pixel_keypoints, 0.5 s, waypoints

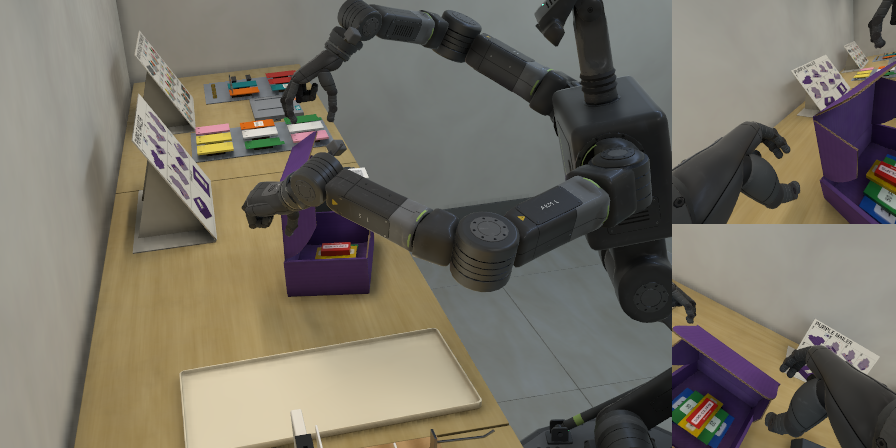R -50 -224 1955, 3 97 26, -100 3 -2, 61, tips 15 9 124, 24 85 125, 6 85 125, -10 40 66, -21 39 59. L -113 0 1739, 1 63 78, 88 37 -30, 42, tips 15 -18 125, 23 -75 125, 6 -75 125, -10 -40 66, -21 -39 59. Base. Camera 1643, -8 -92 -38

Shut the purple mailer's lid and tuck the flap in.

R448265457473350464437355464t500501499m500500500r500500500l501500499 L432429501447515492423487501t500500500i500499501m500500500r500499499l500500500 B500500500
